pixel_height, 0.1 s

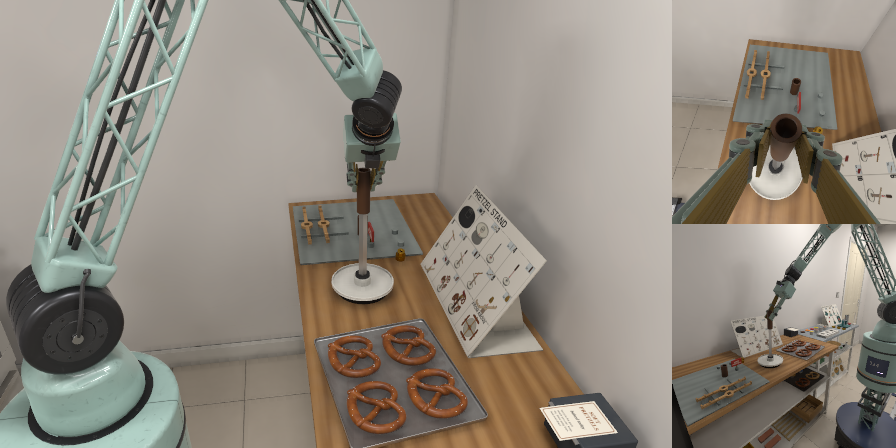R 64 522 1217, -4 79 61, 100 0 7, 34. Base. Camera 862, -1 47 88, 100 2 0

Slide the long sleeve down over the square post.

R362190316500500500466 B500500500
